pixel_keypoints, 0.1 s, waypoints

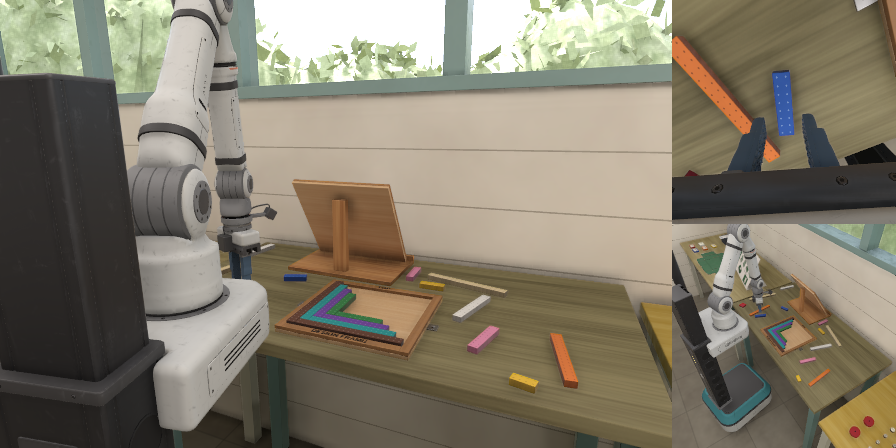R -222 128 1045, 2 97 24, 68 16 -71, 34. Base. Camera 440, -2 -97 -24

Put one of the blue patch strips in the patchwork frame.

R402531509 B500500500
